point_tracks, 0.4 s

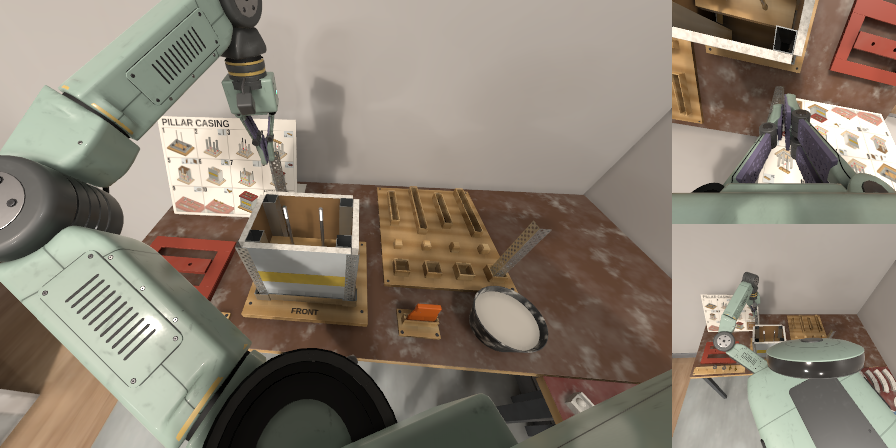R -152 -158 504, 0 68 73, -99 9 -8, 1. Base. Head -17 47. Camera 529, 0 -68 -73
0: (251.7, 92.2, 0.416)
1: (271.2, 151.6, 0.504)
2: (261.6, 152.3, 0.503)
base: (0.000, 0.000, 0.000)
head: (-0.302, 0.819)

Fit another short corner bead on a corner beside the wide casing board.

0: (227.9, 105.8, 0.390)
1: (252.5, 166.3, 0.478)
2: (243.2, 166.0, 0.479)
